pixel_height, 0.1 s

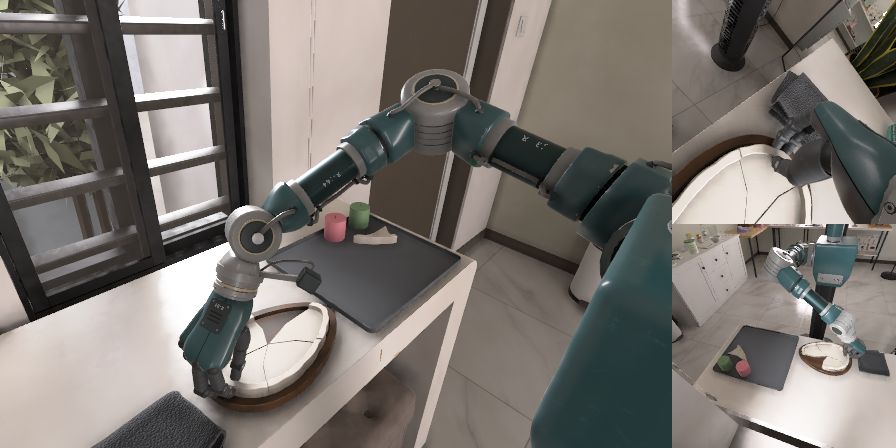R -126 477 369, 3 99 11, -46 12 -88, 6, tips 15 36 124, 24 57 125, 6 58 125, -10 43 56, -22 42 51. Base. Camera 514, 3 49 87, 100 -6 0

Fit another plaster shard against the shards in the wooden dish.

R229380036500501500501t500499500i500501500m500502500r500500500l501499500 B500500500
